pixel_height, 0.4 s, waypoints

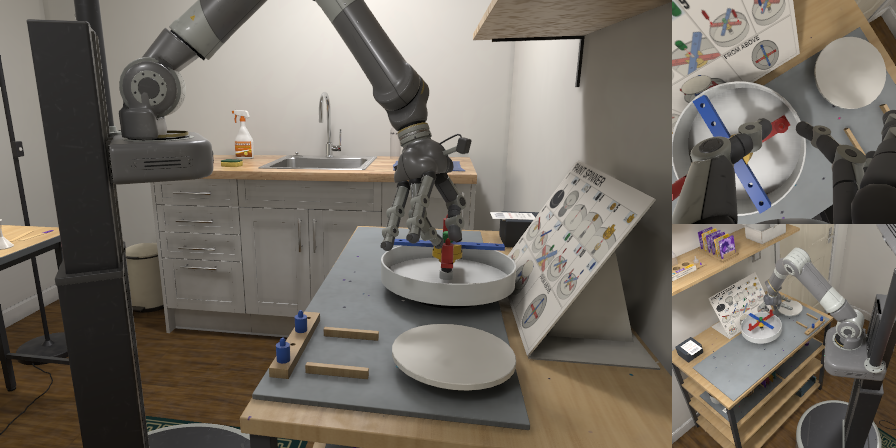R 196 253 890, 27 91 -31, -73 -2 -69, 32, tips 0 -29 175, 30 124 157, 0 27 178, -30 124 158. Base. Camera 416, 0 25 97, 100 2 0

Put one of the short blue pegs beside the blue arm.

R409233170500500500501t500499500i500501500m500500500r500500500 B500500500
